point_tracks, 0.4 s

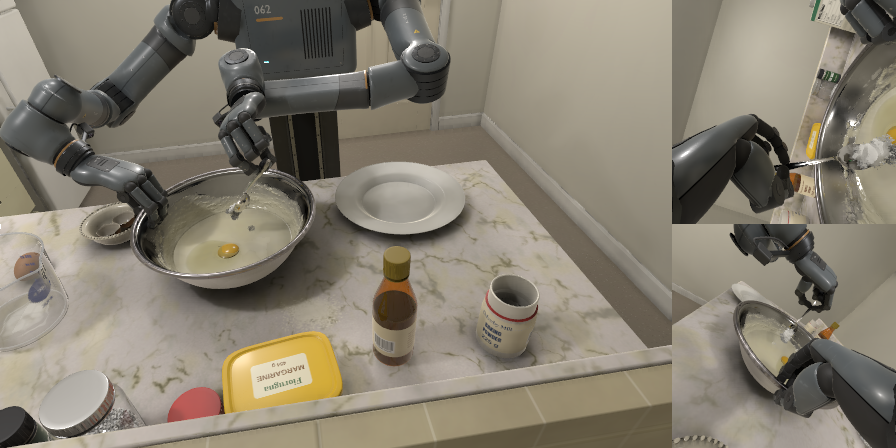R -336 -18 762, 27 78 56, 94 -10 -31, 6, tips 17 40 123, 25 61 124, 6 63 124, -14 66 120. L -117 -85 674, 53 85 -1, 31 -18 93, 0, tips 17 -34 108, 24 -51 109, 6 -45 66, -13 -41 59. Camera 519, -6 -79 -61
0: (113.9, 155.8, 0.695)
1: (145.1, 214.0, 0.767)
2: (156.6, 212.5, 0.758)
3: (0.017, 0.040, 0.123)
4: (0.025, 0.061, 0.124)
5: (0.006, 0.063, 0.124)
6: (-0.014, 0.066, 0.120)
10: (223.7, 107.5, 0.675)
11: (265.5, 170.1, 0.683)
12: (259.7, 170.9, 0.664)
13: (0.017, -0.034, 0.108)
14: (0.024, -0.051, 0.109)
15: (0.006, -0.045, 0.066)
16: (-0.013, -0.041, 0.059)

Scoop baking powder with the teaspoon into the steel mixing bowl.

0: (114.4, 155.5, 0.695)
1: (146.8, 213.6, 0.765)
2: (155.6, 212.5, 0.759)
3: (0.018, 0.046, 0.121)
4: (0.025, 0.056, 0.122)
6: (-0.014, 0.065, 0.120)
10: (216.9, 111.6, 0.718)
11: (257.7, 163.0, 0.694)
12: (250.4, 161.5, 0.676)
13: (0.019, -0.039, 0.105)
14: (0.024, -0.048, 0.107)
15: (0.006, -0.045, 0.065)
